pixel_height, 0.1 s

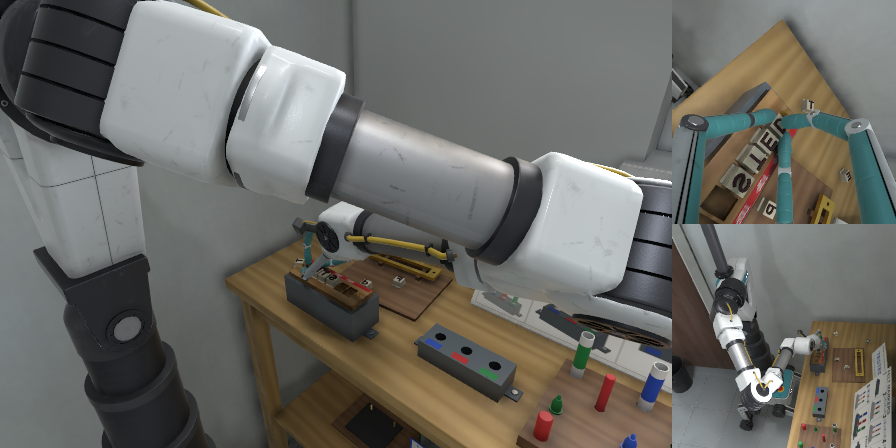R -78 475 728, -43 69 57, 51 -33 79, 12, tips 0 -17 199, 4 1 196, -14 9 200. Camera 568, -2 47 88, 100 5 0

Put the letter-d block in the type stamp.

R309261095500500500503t500498500i502501500m498500500
